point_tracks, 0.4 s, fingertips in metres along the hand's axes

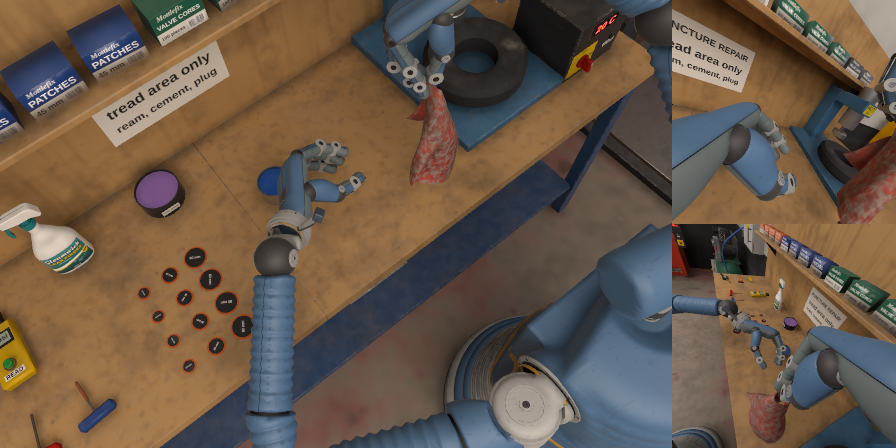R 171 -269 1111, 21 64 74, -97 2 25, 0, tips 20 66 197, 37 77 199, 7 81 199, -22 81 194. L 24 -129 1291, 75 -25 61, 54 76 -35, 44, tips 27 -40 198, 37 -110 200, 7 -109 199, -22 -111 193. Camera 2170, -9 -43 -90
0: (417.0, 29.8, 1.022)
1: (428.2, 84.2, 1.108)
2: (417.9, 85.0, 1.113)
3 thumb: (0.020, 0.066, 0.197)
4 index: (0.037, 0.077, 0.199)
5 middle: (0.007, 0.081, 0.199)
6 ring: (-0.022, 0.081, 0.194)
10: (304.3, 176.8, 1.217)
11: (353.6, 176.5, 1.280)
12: (338.0, 155.7, 1.302)
13 thumb: (0.027, -0.040, 0.198)
14 index: (0.037, -0.110, 0.200)
15 middle: (0.007, -0.109, 0.199)
16 ring: (-0.022, -0.111, 0.193)

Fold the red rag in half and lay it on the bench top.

0: (416.6, 29.7, 1.022)
1: (428.0, 84.1, 1.109)
2: (417.6, 84.9, 1.114)
3 thumb: (0.029, 0.089, 0.189)
4 index: (0.036, 0.066, 0.194)
5 middle: (0.008, 0.075, 0.197)
10: (313.9, 145.4, 1.223)
11: (366.3, 155.0, 1.268)
12: (357.7, 130.2, 1.288)
14 index: (0.037, -0.110, 0.199)
15 middle: (0.007, -0.110, 0.199)
